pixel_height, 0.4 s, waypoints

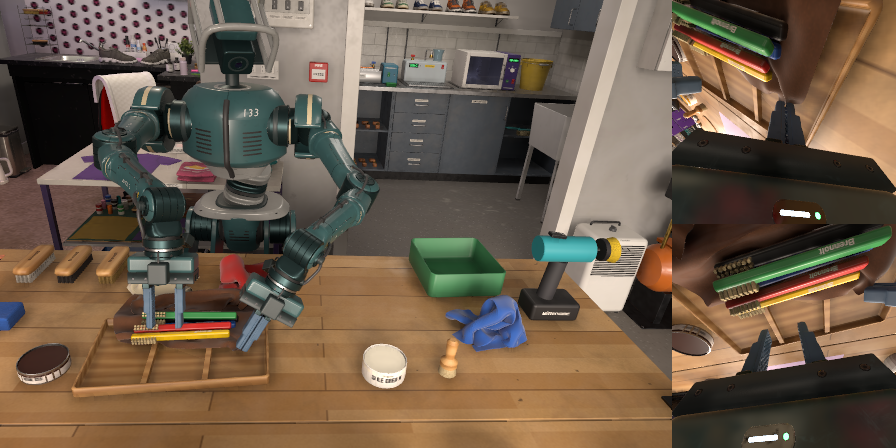R -278 525 674, 2 95 -30, 100 0 8, 38. L -139 575 683, -49 81 -31, 85 52 2, 1. Base. Camera 604, 2 43 90, 100 -6 0

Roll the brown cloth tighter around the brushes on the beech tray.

R176327063500500500503 L243342028500500500499 B500499500
